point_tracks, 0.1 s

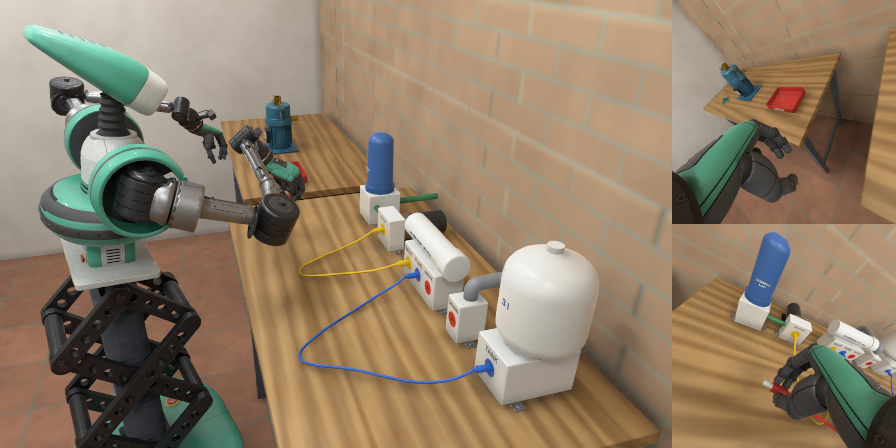R -133 -82 1595, 6 82 57, 100 -4 -5, 9, tips 14 32 125, 23 56 126, 6 57 125, -10 41 58, -22 41 52. L -409 -229 1890, 14 91 39, -42 41 -81, 30, tips 15 -24 124, 24 -69 125, 6 -69 125, -10 -40 66, -21 -39 60. Base. Camera 793, -1 -89 -45
0: (284.7, 158.5, 1.527)
1: (284.5, 195.2, 1.596)
2: (294.4, 194.7, 1.594)
3: (0.014, 0.032, 0.125)
4: (0.023, 0.056, 0.126)
5: (0.006, 0.057, 0.125)
6: (-0.010, 0.041, 0.058)
7: (-0.022, 0.041, 0.052)
10: (208.7, 122.7, 1.844)
11: (212.4, 159.0, 1.870)
12: (221.0, 154.5, 1.910)
13: (0.015, -0.024, 0.124)
14: (0.024, -0.069, 0.125)
15: (0.006, -0.069, 0.125)
16: (-0.010, -0.040, 0.066)
17: (-0.021, -0.039, 0.060)
base: (0.000, 0.000, 0.000)

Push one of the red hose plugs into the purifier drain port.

0: (294.9, 154.0, 1.484)
1: (296.0, 191.6, 1.553)
2: (303.0, 191.6, 1.551)
3: (0.017, 0.054, 0.117)
4: (0.021, 0.044, 0.121)
5: (0.005, 0.048, 0.121)
6: (-0.011, 0.042, 0.057)
7: (-0.021, 0.041, 0.052)
10: (208.7, 122.7, 1.843)
11: (212.3, 159.0, 1.869)
12: (221.0, 154.5, 1.910)
13: (0.015, -0.023, 0.124)
14: (0.023, -0.070, 0.125)
16: (-0.010, -0.040, 0.065)
